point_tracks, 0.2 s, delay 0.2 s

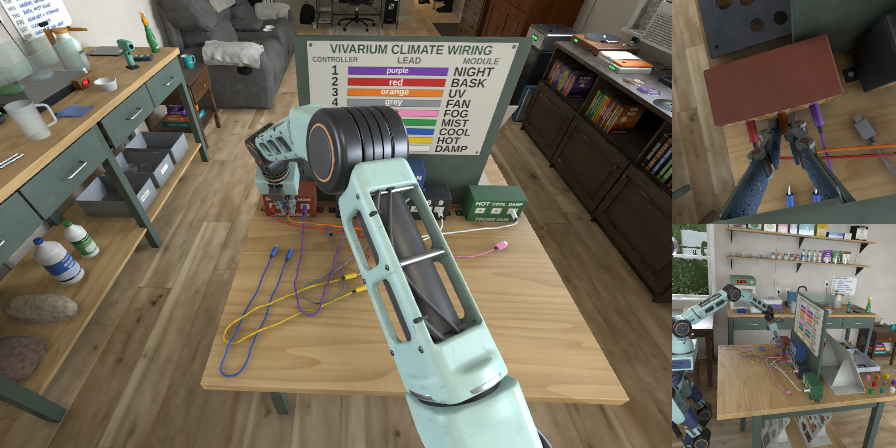R -138 -48 918, 1 41 91, 100 3 -3, 12. Base. Camera 669, 0 -72 -70
0: (279.4, 184.2, 0.809)
1: (281.1, 206.0, 0.919)
2: (292.1, 206.3, 0.918)
base: (0.000, 0.000, 0.000)

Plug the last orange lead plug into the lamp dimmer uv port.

0: (279.3, 184.2, 0.808)
1: (279.2, 205.9, 0.918)
2: (293.9, 206.3, 0.916)
